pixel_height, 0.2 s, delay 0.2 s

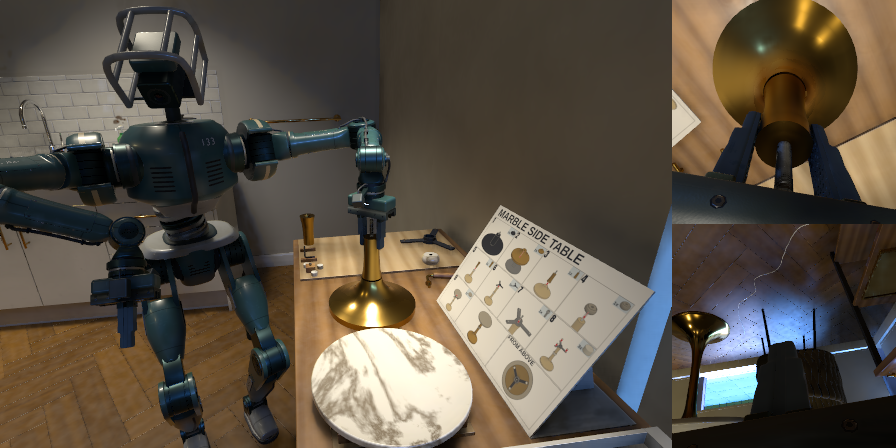R -409 436 577, 12 82 -56, 98 0 20, 0. L 77 371 858, 1 100 0, -78 1 62, 40. Base. Camera 559, -1 35 94, 100 4 0

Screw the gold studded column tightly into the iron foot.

R126340123 L371241188501609499460 B500500500
